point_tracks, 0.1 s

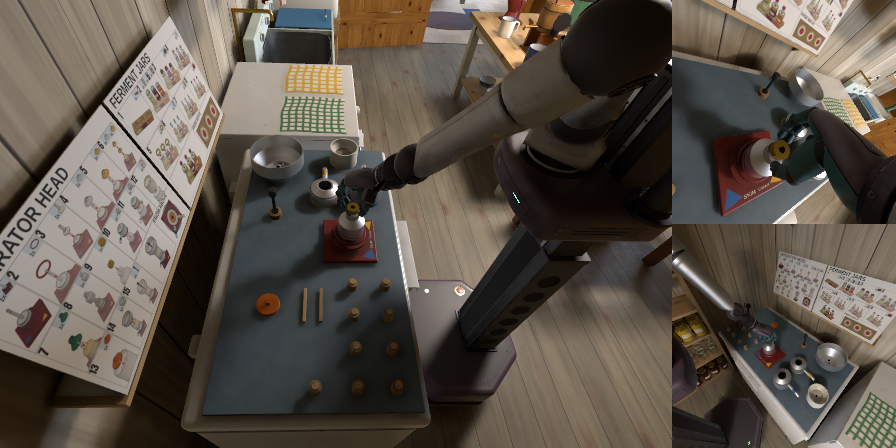R 44 -44 871, -7 62 78, -75 -55 37, 37, tips 15 21 124, 24 73 125, 6 72 125, -10 40 66, -21 40 59. Base. Camera 801, 4 -64 -77
0: (358.1, 171.0, 0.777)
1: (361.0, 211.8, 0.860)
2: (343.8, 200.0, 0.881)
3: (0.015, 0.021, 0.124)
4: (0.024, 0.073, 0.125)
5: (0.006, 0.072, 0.125)
6: (-0.010, 0.040, 0.066)
7: (-0.021, 0.040, 0.059)
base: (0.000, 0.000, 0.000)

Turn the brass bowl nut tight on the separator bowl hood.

0: (358.1, 170.6, 0.778)
1: (360.0, 211.0, 0.862)
2: (344.5, 200.3, 0.881)
3: (0.015, 0.025, 0.124)
4: (0.023, 0.069, 0.125)
5: (0.006, 0.067, 0.125)
